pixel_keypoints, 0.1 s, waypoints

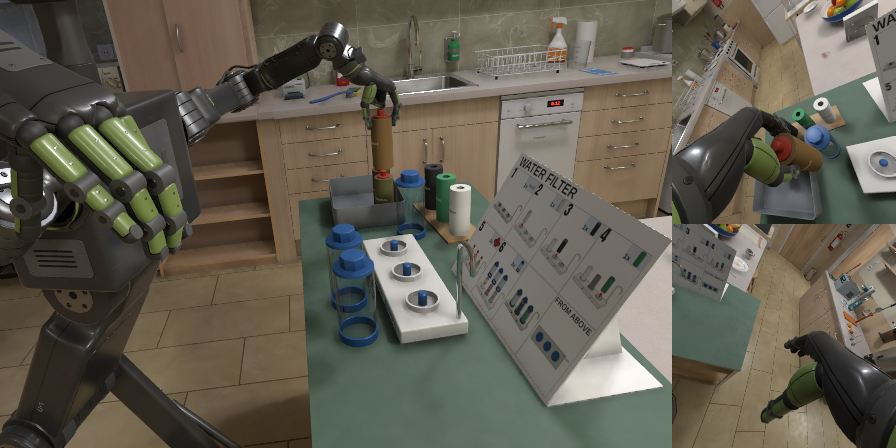R -167 2 344, 9 90 42, 98 0 -21, 96, tips 15 -12 123, 21 106 124, 4 106 125, -13 107 122, -28 104 102. L 110 -248 1184, 9 91 41, -91 24 -32, 44, tips 15 -15 125, 24 -74 125, 7 -74 125, -10 -43 56, -22 -42 51. Base. Camera 595, -9 -90 -42

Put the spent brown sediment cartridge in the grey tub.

R204235498 L540267525535344527552339522t502471493i498514497m500514496r500500500l501501501 B500500500
